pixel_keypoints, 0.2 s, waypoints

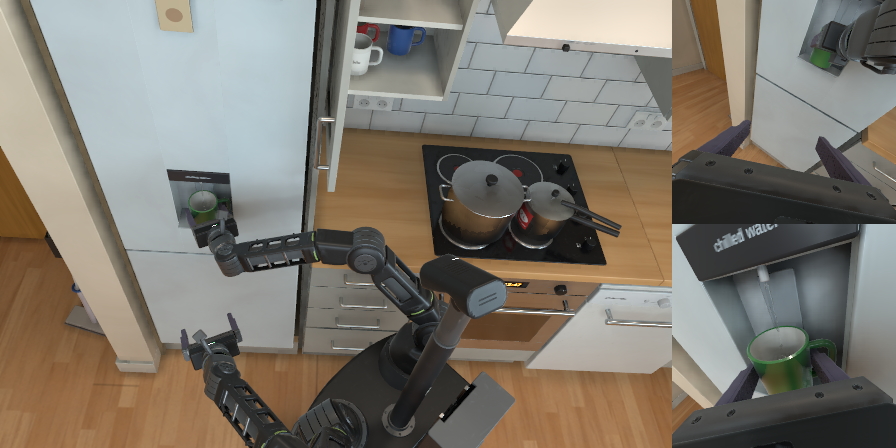R -375 -41 1589, -43 -50 75, 90 -30 32, 78. L -331 266 1446, -33 -30 90, 92 -30 24, 110. Camera 2419, 9 -59 -80

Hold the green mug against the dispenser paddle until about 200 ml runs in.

R380507501353482502384468500 L378686500396639500347665500
